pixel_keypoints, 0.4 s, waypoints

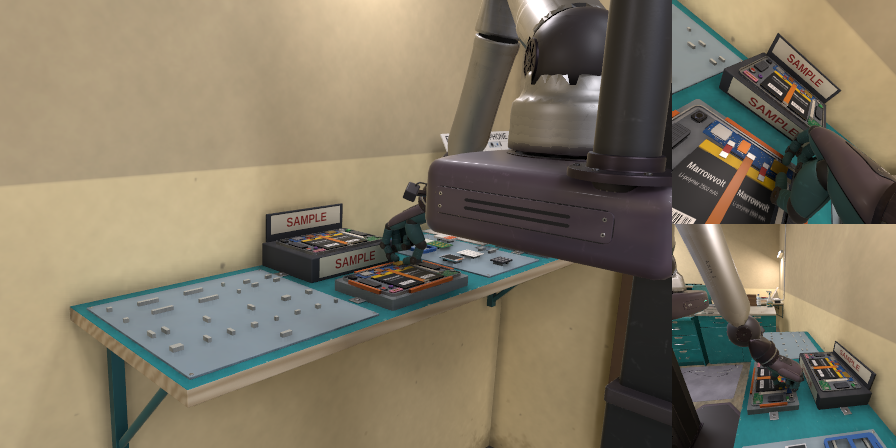R 132 83 1217, -3 98 21, -68 -17 71, 5, tips 19 32 107, 19 59 108, 6 45 64, -10 42 57, -22 41 52. Base. Camera 355, 3 -98 -21

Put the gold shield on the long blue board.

R567473500568561502561558498t499500500i500499500m500500500r500500500l500500500 B500500500
